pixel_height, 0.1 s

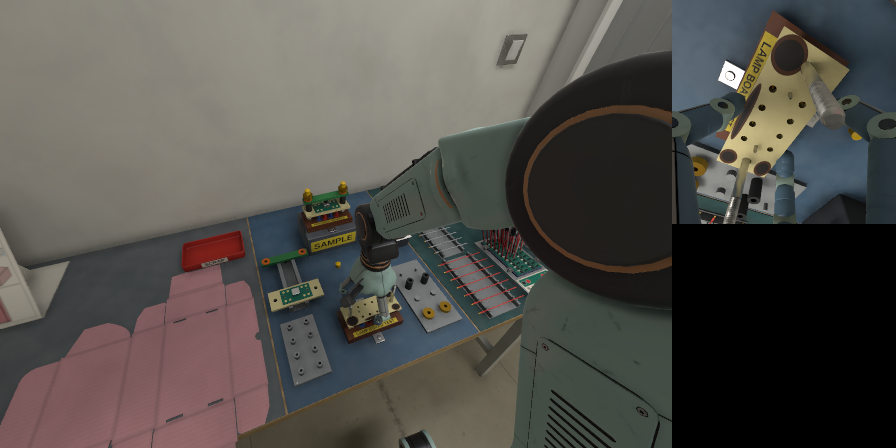R 76 556 349, 0 100 0, -36 0 93, 64, tips 0 -44 147, 32 20 146, -32 20 146. Base. Camera 611, 0 66 75, 100 0 0

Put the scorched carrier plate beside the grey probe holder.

R368299066500500500484t500509499i497494499m504495499 B500500500
